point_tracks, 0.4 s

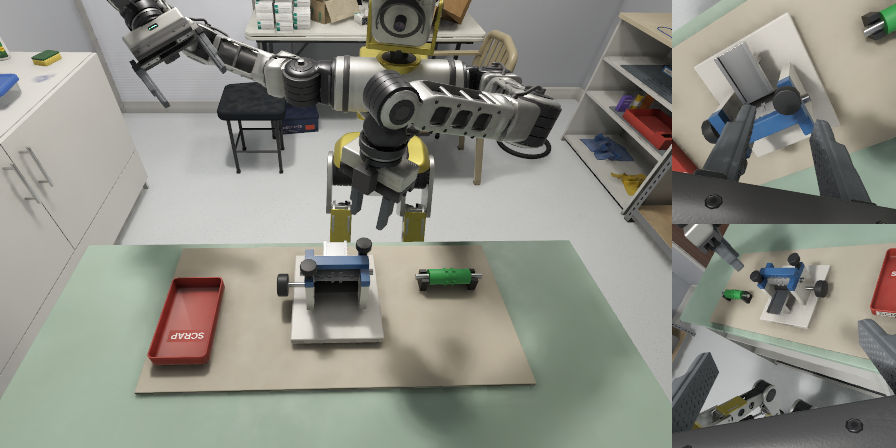R -261 -257 692, 59 80 -1, -79 58 -18, 110. L 56 -17 651, -8 70 71, 77 49 -40, 44. Camera 1498, 2 -71 -71
0: (152.2, 28.3, 0.693)
1: (221.5, 63.0, 0.703)
2: (159.8, 100.2, 0.680)
10: (379.4, 154.8, 0.565)
11: (383.5, 222.3, 0.638)
12: (353.3, 204.2, 0.663)

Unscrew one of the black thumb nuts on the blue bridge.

0: (152.3, 28.2, 0.693)
1: (221.6, 63.0, 0.703)
2: (159.9, 100.1, 0.680)
10: (368.6, 162.2, 0.572)
11: (376.0, 229.6, 0.640)
12: (350.7, 209.4, 0.674)
